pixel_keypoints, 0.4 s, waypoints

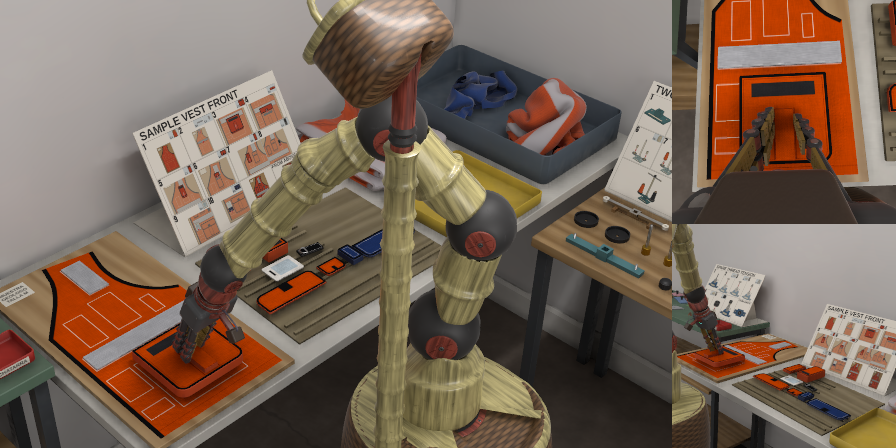R -278 232 2036, -31 56 77, 71 -40 57, 31. Base. Camera 1450, 1 -81 -58

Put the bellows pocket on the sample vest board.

R370640504350691505366678502 B500500500
